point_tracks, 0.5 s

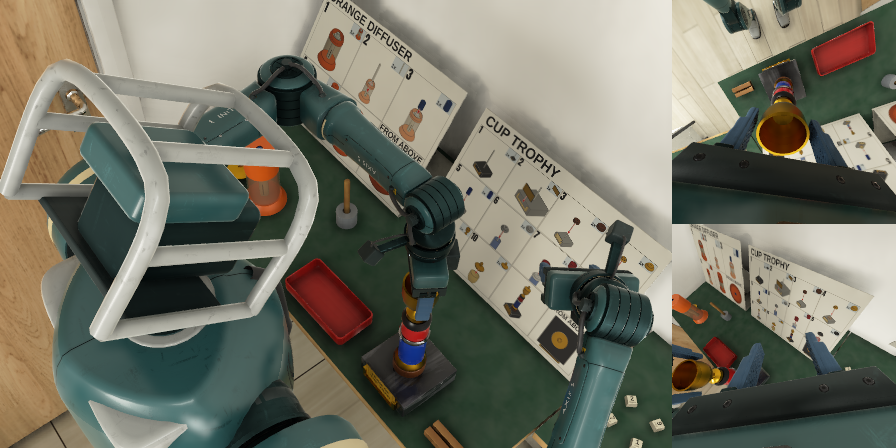R 331 68 1084, 4 -17 98, 100 4 -3, 59. L 126 101 1154, 0 60 80, -4 -80 60, 68. Base. Camera 2021, 0 -60 -80
0: (593.7, 293.5, 0.965)
1: (540.6, 269.9, 1.085)
2: (596.5, 272.4, 1.082)
10: (426.6, 244.0, 1.058)
11: (415.6, 265.8, 1.181)
12: (422.0, 315.6, 1.128)
base: (0.000, 0.000, 0.000)

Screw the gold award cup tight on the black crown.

0: (593.7, 293.6, 0.966)
1: (540.6, 270.0, 1.085)
2: (596.5, 272.5, 1.082)
10: (427.2, 244.9, 1.057)
11: (392.1, 281.0, 1.164)
12: (447.0, 301.8, 1.142)
